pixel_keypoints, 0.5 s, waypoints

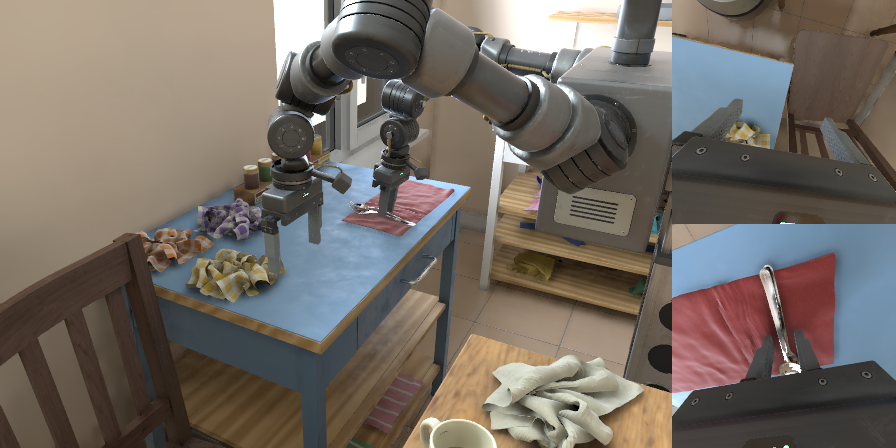R 127 -38 1478, -11 87 48, -54 35 -76, 30. L -69 45 991, 1 90 43, -51 37 -78, 110. Base. Camera 1385, -1 -90 -43

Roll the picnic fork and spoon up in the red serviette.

R557397491555457496543469487 B500500500
